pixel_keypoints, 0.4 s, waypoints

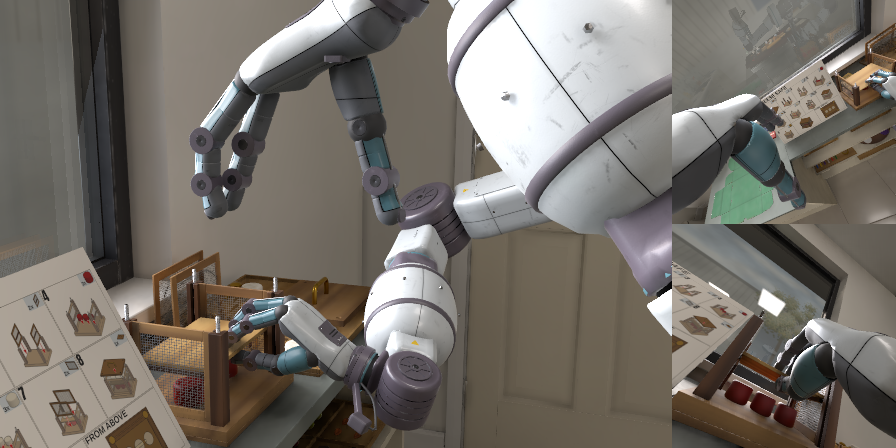R -141 176 1205, -89 23 38, -29 -95 -10, 7, tips 21 43 153, 34 70 155, 9 70 154. L -26 -21 677, 0 98 22, 94 8 -32, 119, tips 21 14 152, 30 -130 154, 6 -130 154. Base. Camera 543, 0 -97 -23

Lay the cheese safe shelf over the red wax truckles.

R474658500406700501398660500t500494500i499511499m500509500 L467235500 B500500500
